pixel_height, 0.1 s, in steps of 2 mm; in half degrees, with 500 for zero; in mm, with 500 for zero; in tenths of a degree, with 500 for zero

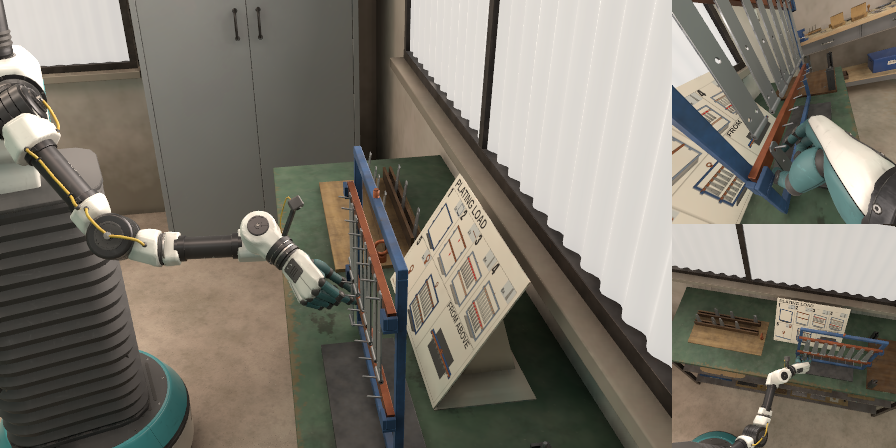R 5 777 1094, 83 55 8, 10 -1 -100, 14, tips 14 27 124, 15 68 126, 6 43 68, -10 42 60, -22 40 55. Base. Camera 1681, -2 49 87, 100 3 0

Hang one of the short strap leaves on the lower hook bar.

R339292454500500500503t502497500i500499500m500500500r500500500l500500500 B500500500
